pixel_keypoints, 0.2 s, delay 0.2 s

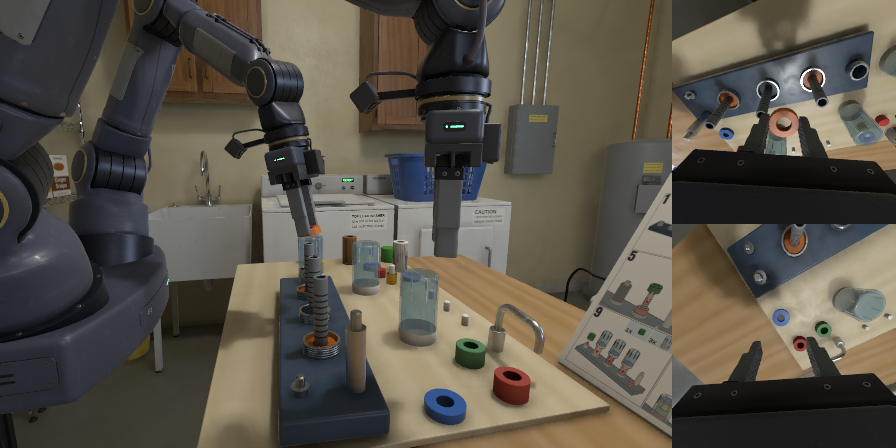R 112 14 365, 0 98 18, 23 -17 96, 57. L -46 2 564, 21 97 12, 20 -17 97, 37. Base. Camera 280, 0 -99 -17

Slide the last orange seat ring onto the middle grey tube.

R613341500 L457387427481501421472509432 B500500500
